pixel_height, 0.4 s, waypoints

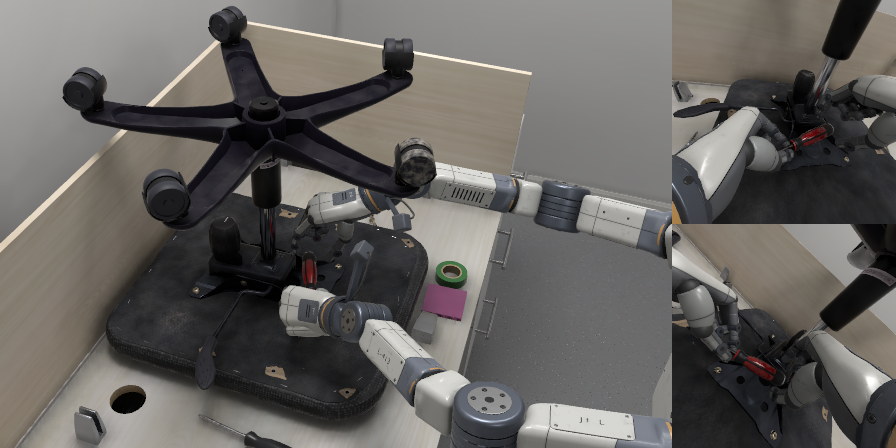R -11 883 1006, -31 95 -2, -95 -32 -5, 27, tips 15 17 124, 15 76 125, 6 44 74, -10 40 66, -22 39 60. L -13 912 917, 11 68 72, 99 0 -15, 0, tips 15 -40 124, 16 -53 125, 6 -44 68, -10 -41 61, -21 -40 55. Camera 1033, 2 63 78, 100 -3 0

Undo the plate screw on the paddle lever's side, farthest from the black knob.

R312256136t500500500i500500500m500500500r500500500l500500500 L310298121500500500501t500496499i501503499m500500500r500500501l500500500
